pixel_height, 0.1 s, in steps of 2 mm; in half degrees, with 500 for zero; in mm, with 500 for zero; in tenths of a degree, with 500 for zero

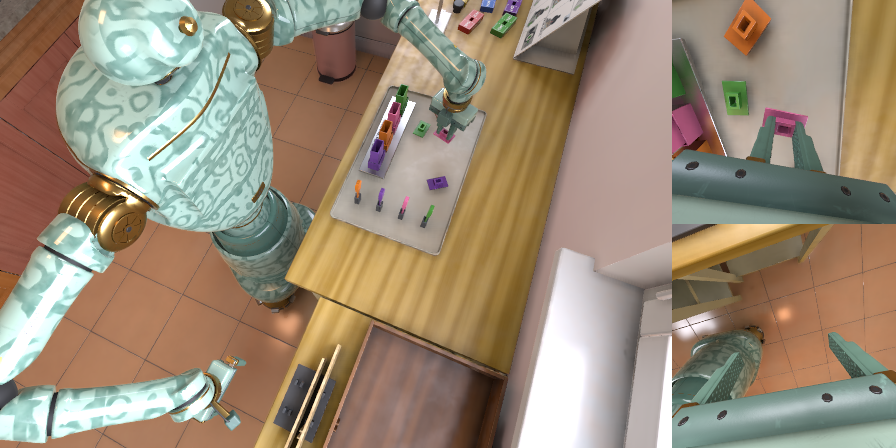R -325 902 -59, 0 100 0, -45 0 -90, 110. L 251 846 603, 1 100 0, 73 -1 -69, 23. Base. Camera 1696, -7 93 36, 100 7 0

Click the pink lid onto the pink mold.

R227385397 L440125435501519501494 B500500500
